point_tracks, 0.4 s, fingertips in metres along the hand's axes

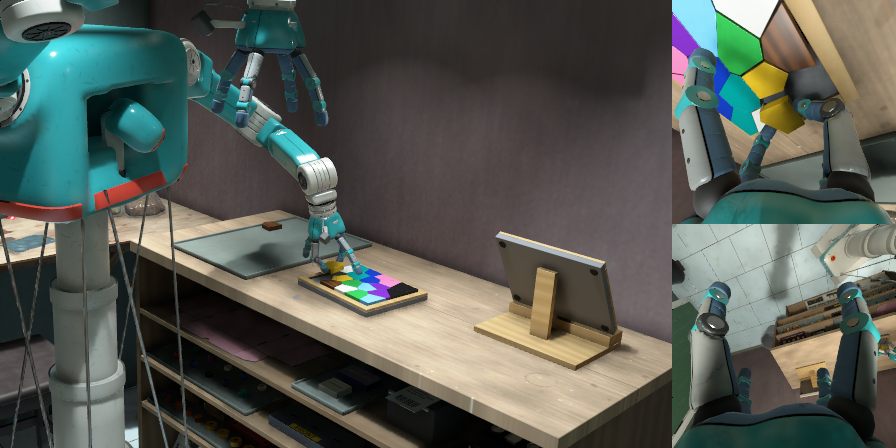R -85 -144 1084, -5 96 28, 36 -25 90, 126, tips 0 -73 123, 72 0 123, 0 72 123, -72 0 123. L -9 89 1921, 15 90 41, -69 39 -61, 29, tips 0 21 123, 83 0 118, 0 -21 124, -84 0 117. Base. Camera 676, 5 -96 -28
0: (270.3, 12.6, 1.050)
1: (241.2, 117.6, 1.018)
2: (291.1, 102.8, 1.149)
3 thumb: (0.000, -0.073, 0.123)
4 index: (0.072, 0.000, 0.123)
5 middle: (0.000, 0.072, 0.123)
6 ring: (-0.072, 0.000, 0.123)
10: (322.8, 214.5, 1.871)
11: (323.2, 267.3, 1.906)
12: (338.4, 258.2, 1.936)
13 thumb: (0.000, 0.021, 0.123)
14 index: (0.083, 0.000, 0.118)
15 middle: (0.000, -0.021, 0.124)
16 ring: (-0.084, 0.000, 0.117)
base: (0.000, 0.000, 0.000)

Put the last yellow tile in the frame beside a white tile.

0: (270.6, 12.7, 1.050)
1: (241.6, 117.7, 1.018)
2: (291.5, 102.9, 1.149)
10: (323.4, 218.4, 1.873)
11: (326.4, 269.6, 1.912)
12: (336.9, 263.2, 1.933)
13 thumb: (0.000, 0.015, 0.121)
15 middle: (0.000, -0.013, 0.120)
16 ring: (-0.084, 0.000, 0.118)
